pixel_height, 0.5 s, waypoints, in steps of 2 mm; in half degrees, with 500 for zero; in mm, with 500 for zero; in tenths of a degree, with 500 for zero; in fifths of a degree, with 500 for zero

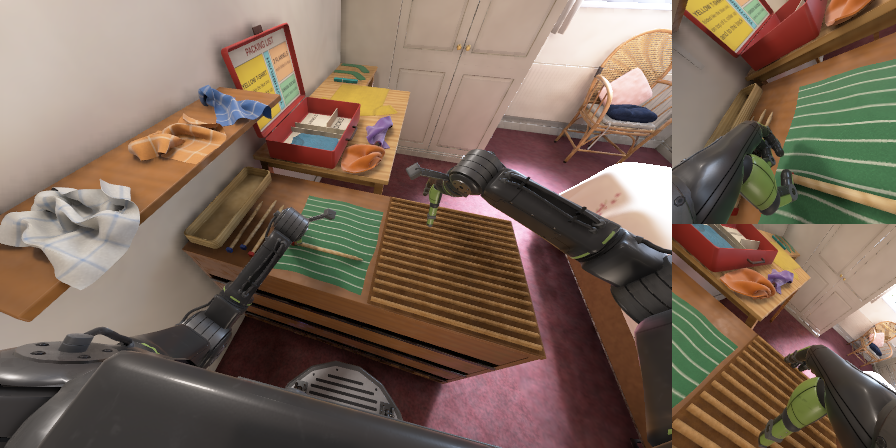R 259 448 438, 0 100 0, 21 0 98, 96, tips 15 -12 123, 21 106 124, 4 106 125, -13 107 122, -28 104 102. L -129 587 445, -1 100 5, 36 6 -93, 10, tips 17 -29 106, 17 -65 108, 6 -43 74, -10 -40 66, -21 -39 59. Base. Head 12 50. Camera 1316, 0 77 64, 100 0 0

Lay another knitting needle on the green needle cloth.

R428206434 L273228361500430500500t500501500i500500500m500500500r500500500l500500500 B500500500 E499500
